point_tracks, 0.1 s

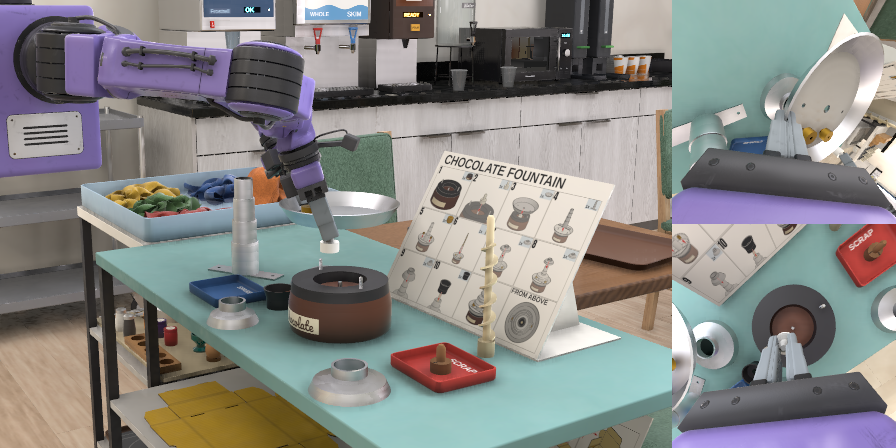R -12 11 1573, 34 91 24, 6 23 -97, 12. L -69 -48 1887, 37 91 -19, 58 -39 -72, 3. Base. Camera 537, 0 -97 -23
0: (303.1, 163.9, 1.544)
1: (327.3, 227.3, 1.588)
2: (328.3, 231.9, 1.557)
10: (279.5, 146.7, 1.910)
11: (303.9, 197.2, 1.879)
12: (297.7, 201.7, 1.895)
base: (0.000, 0.000, 0.000)

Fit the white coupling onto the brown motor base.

0: (312.7, 178.0, 1.536)
1: (336.9, 241.8, 1.577)
2: (337.9, 245.8, 1.551)
10: (278.7, 146.2, 1.912)
11: (303.2, 196.3, 1.880)
12: (297.9, 200.5, 1.894)
